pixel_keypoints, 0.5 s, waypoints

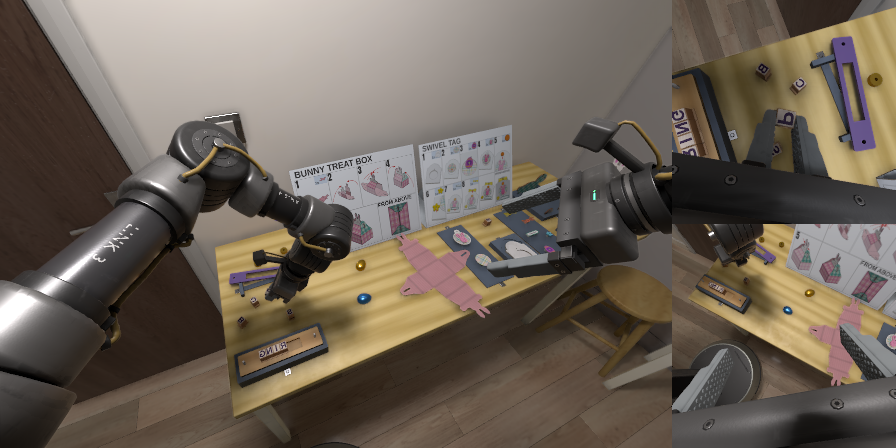R 240 15 379, -47 28 84, 48 -71 51, 110. L -161 172 685, -54 56 63, 16 -66 73, 18. Base. Camera 723, 0 -71 -70

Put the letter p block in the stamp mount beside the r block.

R785473501 L482601443455636419457654425 B500500500
